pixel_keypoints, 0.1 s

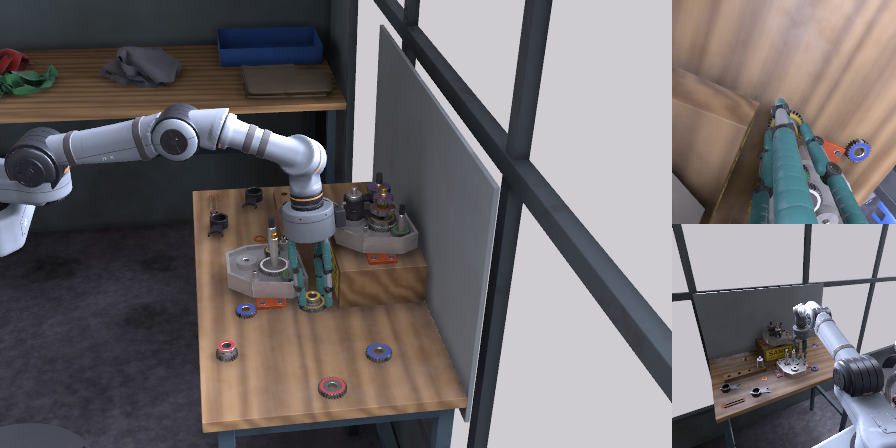R -38 144 1749, 9 91 40, -22 41 -89, 46. Base. Camera 1020, 2 -87 -49

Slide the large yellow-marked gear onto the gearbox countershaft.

R475525500483596496477613504
